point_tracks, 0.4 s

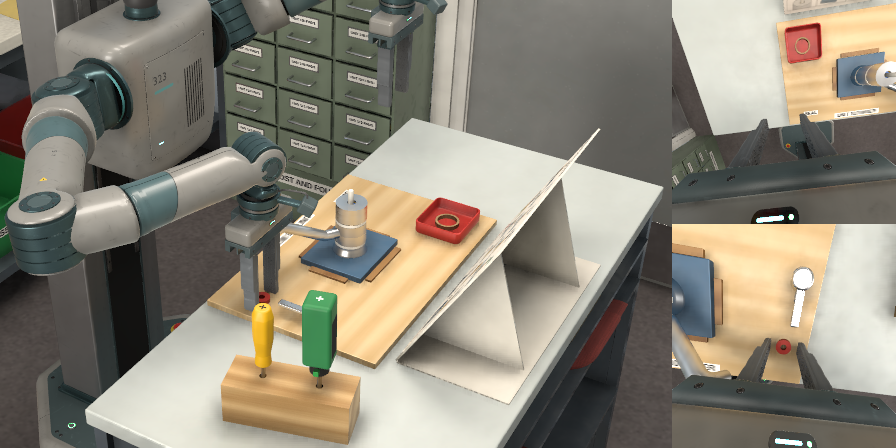R -124 117 1862, -1 84 55, -50 47 -73, 48. L 107 -245 2081, -1 84 55, -49 47 -73, 58. Camera 1150, 1 -83 -55
0: (258.8, 233.4, 1.797)
1: (271.5, 282.9, 1.887)
2: (249.2, 304.1, 1.838)
10: (395.2, 31.3, 2.015)
11: (382.6, 99.6, 2.052)
12: (401.9, 83.2, 2.109)

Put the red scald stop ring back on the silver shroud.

0: (259.1, 233.3, 1.797)
1: (264.0, 290.1, 1.870)
2: (257.5, 296.3, 1.855)
10: (395.2, 31.3, 2.015)
11: (382.7, 99.6, 2.052)
12: (401.9, 83.2, 2.109)
